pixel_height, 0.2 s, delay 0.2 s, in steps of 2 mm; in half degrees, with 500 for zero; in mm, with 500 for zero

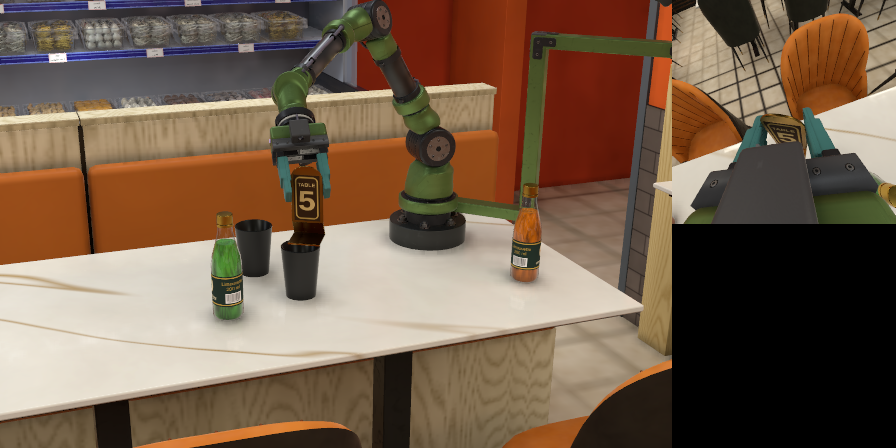R -47 459 1460, 16 59 -79, -99 5 -16, 53. Camera 1477, 0 33 94, 100 0 0

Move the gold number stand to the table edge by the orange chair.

R362201492500472499495
